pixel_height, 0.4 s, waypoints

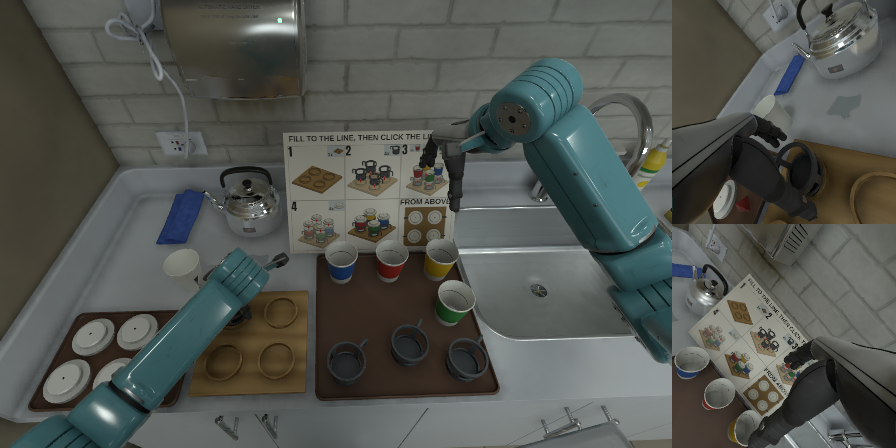R 179 366 441, 0 100 0, -21 0 98, 96, tips 15 -12 123, 21 106 124, 4 106 125. L -222 606 348, 0 100 0, 83 0 -56, 90, tips 15 6 125, 24 -100 125, 6 -99 125. Base. Head -12 47. Camera 676, 0 73 68, 100 0 0

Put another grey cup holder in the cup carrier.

R439181310 L241301096500545500499t500500500i500500500m500500500 B500500500 E500500
